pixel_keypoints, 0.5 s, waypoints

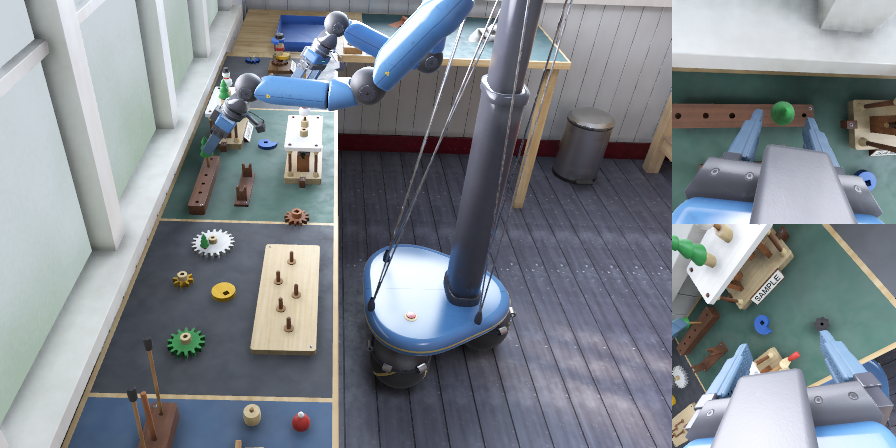R -115 -447 1908, -53 72 45, 43 -24 87, 94. L -357 -231 1713, -56 59 58, 17 -60 78, 56. Base. Camera 1774, 3 -80 -59

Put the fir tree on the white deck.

R483244500 L389350512375383512366402512 B500500500
